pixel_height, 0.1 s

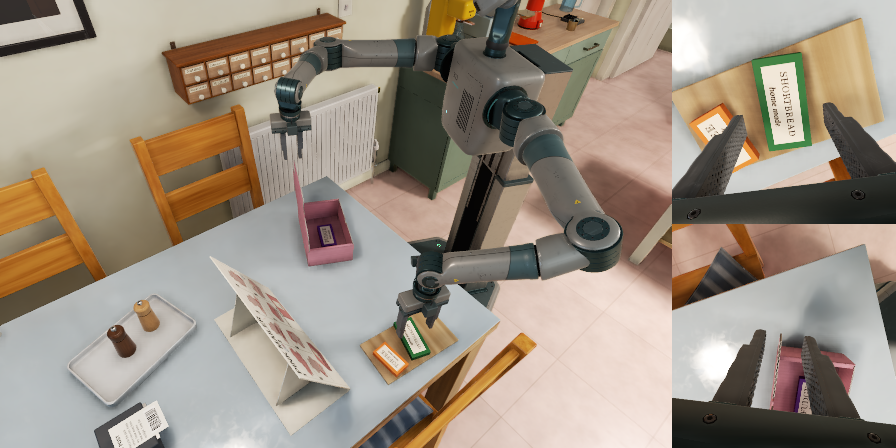R -136 845 1207, -2 99 14, 98 -1 19, 39. L 242 1023 631, 0 100 1, 94 0 34, 83. Base. Camera 1100, 1 70 71, 100 -2 0

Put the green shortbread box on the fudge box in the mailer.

R292154255 L414327074500500500500 B500500500
